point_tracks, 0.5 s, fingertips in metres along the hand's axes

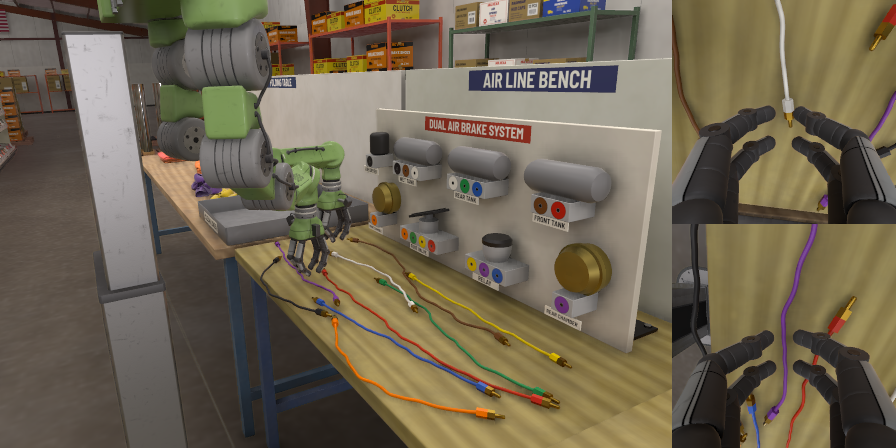R -73 122 1411, 5 96 28, 78 -21 59, 19, tips 18 -17 147, 18 17 146, -18 17 146, -18 -17 146. L -6 37 1618, 5 96 28, -81 20 -55, 18, tips 18 17 147, 18 -17 146, -18 -17 146, -18 17 146. Base. Camera 1360, -4 -96 -28
0: (305.6, 225.6, 1.378)
1: (302.7, 269.1, 1.399)
2: (314.0, 265.4, 1.422)
3 thumb: (0.018, -0.017, 0.147)
4 index: (0.018, 0.017, 0.146)
5 middle: (-0.018, 0.017, 0.146)
6 ring: (-0.018, -0.017, 0.146)
10: (331.3, 197.8, 1.584)
11: (328.2, 236.0, 1.608)
12: (337.9, 233.4, 1.628)
13 thumb: (0.018, 0.017, 0.147)
14 index: (0.018, -0.017, 0.146)
15 middle: (-0.018, -0.017, 0.146)
16 ring: (-0.018, 0.017, 0.146)
base: (0.000, 0.000, 0.000)

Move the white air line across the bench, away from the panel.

0: (338.0, 220.7, 1.314)
1: (333.5, 266.0, 1.338)
2: (346.0, 262.9, 1.356)
3 thumb: (0.018, -0.018, 0.147)
4 index: (0.018, 0.018, 0.147)
5 middle: (-0.018, 0.018, 0.146)
10: (332.4, 197.7, 1.577)
11: (329.2, 236.0, 1.601)
12: (339.0, 233.5, 1.621)
13 thumb: (0.018, 0.018, 0.147)
14 index: (0.018, -0.017, 0.147)
15 middle: (-0.018, -0.017, 0.147)
16 ring: (-0.018, 0.017, 0.147)
